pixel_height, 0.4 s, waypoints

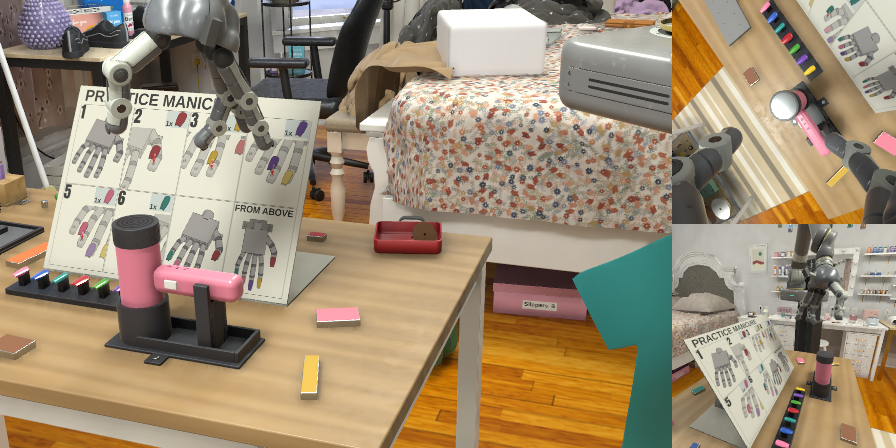R -216 268 1073, -34 94 -1, 82 31 48, 89, tips 0 -57 176, 30 125 157, 0 55 178, -30 124 157. Base. Camera 558, -1 35 94, 100 2 0

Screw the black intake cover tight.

done
